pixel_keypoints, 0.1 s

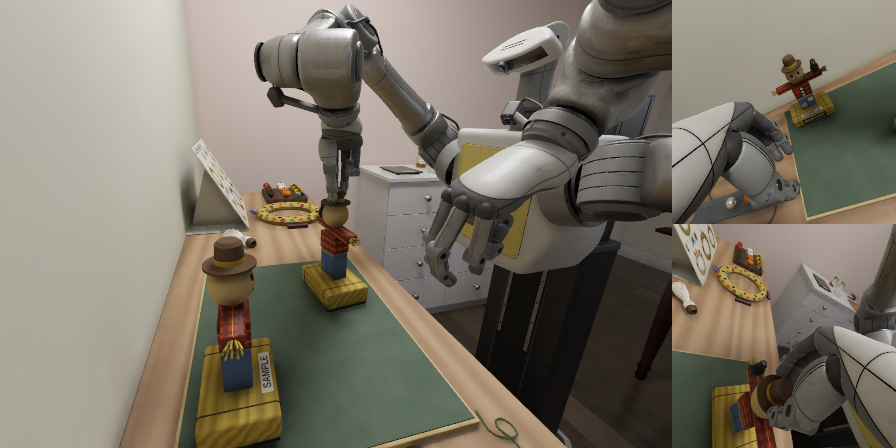R -1 -60 601, -2 94 33, 21 -32 92, 40, tips 14 23 134, 25 79 135, 7 79 135, -11 43 71. L 142 48 365, -8 90 42, 90 -11 43, 32, tips 15 -26 134, 26 -75 136, 7 -75 135, -11 -43 71. Base. Camera 1156, 3 -95 -31

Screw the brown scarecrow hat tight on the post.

R502350498504455502495444500t500500500m500500500r500500500 L654406500638555497608566502t500500500i500500500m500500500r500500500 B500500500
